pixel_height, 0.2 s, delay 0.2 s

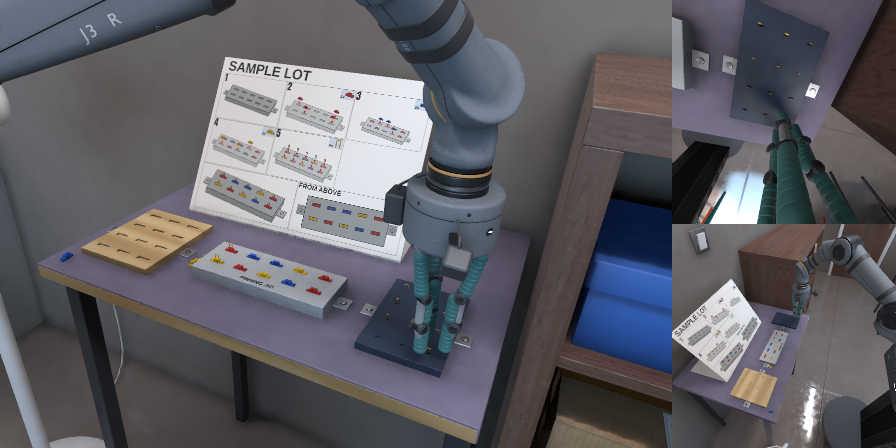R 132 400 479, 0 100 0, 83 0 56, 19. Base. Camera 441, 2 46 89, 100 -4 0

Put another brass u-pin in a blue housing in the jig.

R429342030500500500493
